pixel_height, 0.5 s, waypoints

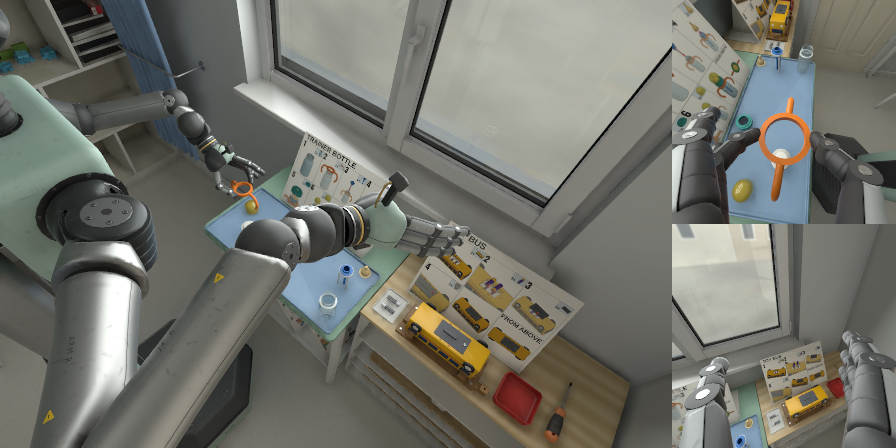R 184 466 394, 84 29 46, 49 -2 -87, 126, tips 0 -75 145, 23 74 147, 0 74 147, -23 74 147. L -241 866 797, 61 68 -41, -57 1 -82, 52, tips 0 37 145, 23 -78 145, 0 -33 146, -23 -78 145. Base. Camera 1139, 5 79 61, 100 -7 0

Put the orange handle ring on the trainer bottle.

R429213668500500501500 L243187273500500501485t500483497i500499499m500524494r500499499 B531390498
